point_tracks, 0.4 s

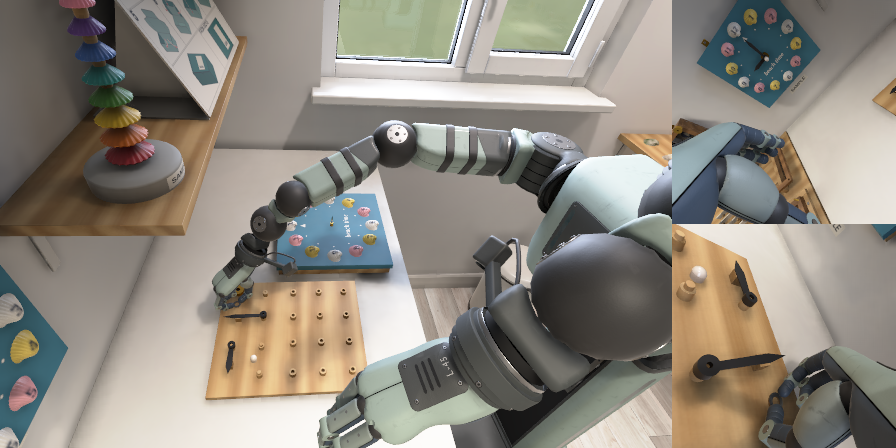R -213 171 782, -7 74 67, -81 35 -47, 4, tips 14 26 90, 16 49 92, 5 37 54, -8 34 49. L 43 170 321, -6 74 67, 98 -8 18, 81, tips 13 10 103, 18 -89 104, 3 -89 105, -11 -90 102. Base. Camera 672, 7 -74 -67
0: (227.2, 266.0, 0.702)
1: (239.8, 301.2, 0.788)
2: (229.2, 306.3, 0.776)
3: (0.014, 0.026, 0.090)
4: (0.016, 0.049, 0.092)
5: (0.005, 0.037, 0.054)
6: (-0.008, 0.034, 0.049)
10: (412.8, 347.9, 0.241)
11: (438.1, 408.5, 0.330)
12: (327.6, 429.2, 0.312)
13: (0.013, 0.010, 0.103)
14: (0.018, -0.089, 0.104)
15: (0.003, -0.089, 0.105)
16: (-0.011, -0.090, 0.102)
base: (0.000, 0.000, 0.000)

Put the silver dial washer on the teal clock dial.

0: (225.6, 258.0, 0.688)
1: (237.7, 295.1, 0.772)
2: (228.7, 299.4, 0.763)
3: (0.015, 0.030, 0.089)
4: (0.016, 0.045, 0.090)
5: (0.005, 0.038, 0.054)
6: (-0.008, 0.035, 0.049)
